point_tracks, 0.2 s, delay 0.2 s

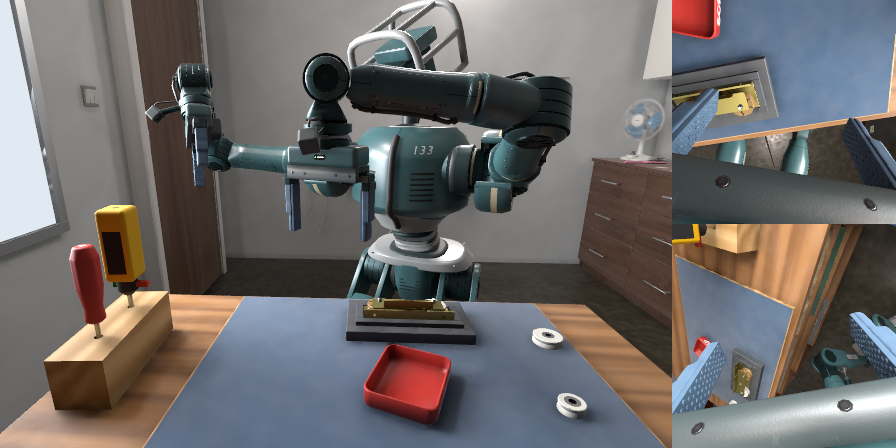R -274 -106 778, 13 97 -19, -37 23 90, 110. L -11 5 578, 1 96 27, -89 -12 45, 110. Base. Camera 1147, -1 -96 -27
0: (196.5, 116.3, 0.801)
1: (202.0, 158.6, 0.720)
2: (198.7, 181.1, 0.837)
10: (326.7, 145.0, 0.546)
11: (291.7, 221.1, 0.607)
12: (367.6, 231.6, 0.548)
base: (0.000, 0.000, 0.000)

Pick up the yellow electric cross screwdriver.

0: (214.4, 102.6, 0.777)
1: (217.2, 146.1, 0.695)
2: (209.2, 169.2, 0.811)
10: (326.7, 145.3, 0.546)
11: (291.7, 221.3, 0.607)
12: (367.6, 231.8, 0.548)
